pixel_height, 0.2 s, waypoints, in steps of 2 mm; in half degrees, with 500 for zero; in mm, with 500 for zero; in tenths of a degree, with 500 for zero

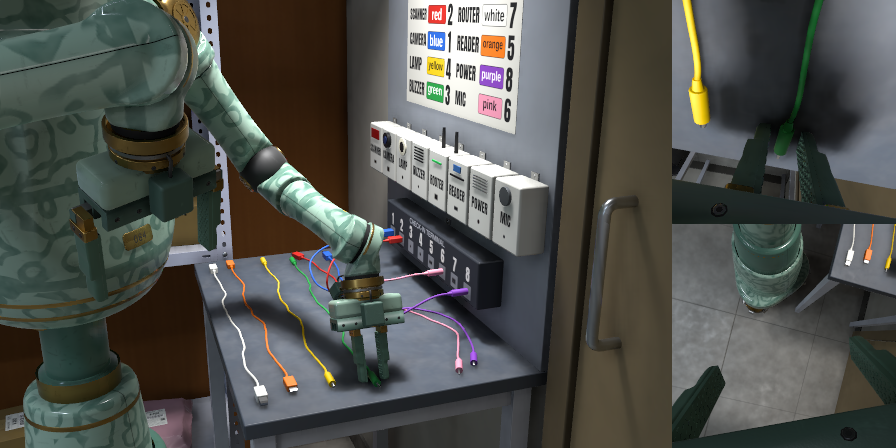R -177 229 627, -12 93 34, 72 -16 68, 110. L 51 559 991, 10 93 -35, 96 0 28, 25. Base. Camera 1394, 0 30 95, 100 2 0

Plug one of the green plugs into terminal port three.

R155258582500500500500 L372373416500500500475 B500500500
